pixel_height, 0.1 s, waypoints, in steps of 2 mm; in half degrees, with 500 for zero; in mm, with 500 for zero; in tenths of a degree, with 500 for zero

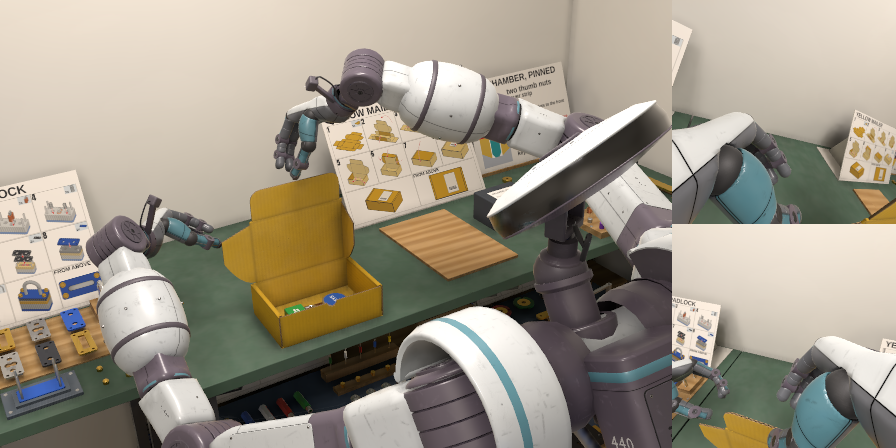R -128 648 1562, -38 90 -19, -45 0 89, 36, tips 21 30 153, 30 86 155, 6 87 155. L -309 786 1531, 78 50 38, 44 -1 -90, 37, tips 22 -29 153, 30 -86 154, 6 -87 154. Base. Camera 1849, -2 45 89, 100 5 0

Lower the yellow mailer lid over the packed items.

R288164600499500501501t500500500i500500500m500500500 L207236531499500501500t500501500i500500500m500500500 B500500500
